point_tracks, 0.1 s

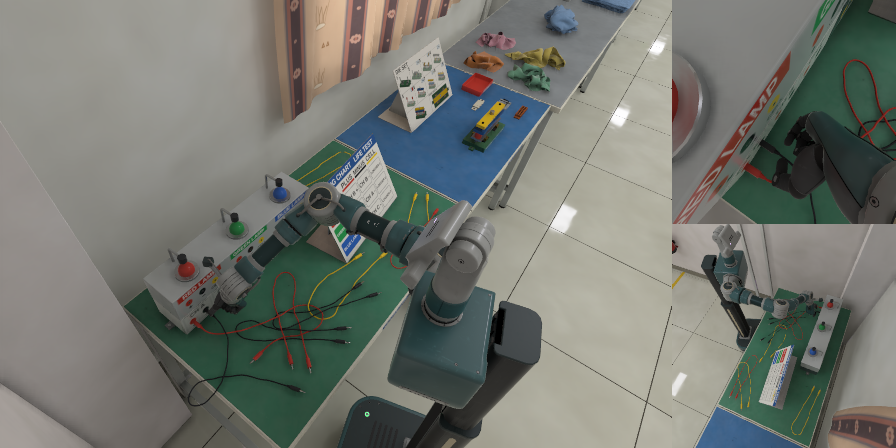R -366 265 1309, -62 70 36, 34 -18 92, 11, tips 16 29 106, 17 66 107, 7 44 68, -10 40 61, -22 39 55. Base. Camera 1249, 5 -65 -76
0: (235.9, 284.8, 1.265)
1: (211.6, 312.2, 1.294)
2: (217.7, 308.4, 1.323)
3: (0.016, 0.029, 0.106)
4: (0.017, 0.066, 0.107)
5: (0.007, 0.044, 0.068)
6: (-0.010, 0.040, 0.061)
7: (-0.022, 0.039, 0.055)
base: (0.000, 0.000, 0.000)

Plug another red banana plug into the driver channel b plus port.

0: (237.8, 280.8, 1.263)
1: (215.4, 312.1, 1.282)
2: (220.2, 307.9, 1.312)
3: (0.017, 0.029, 0.106)
5: (0.007, 0.044, 0.074)
6: (-0.010, 0.040, 0.063)
7: (-0.022, 0.039, 0.056)
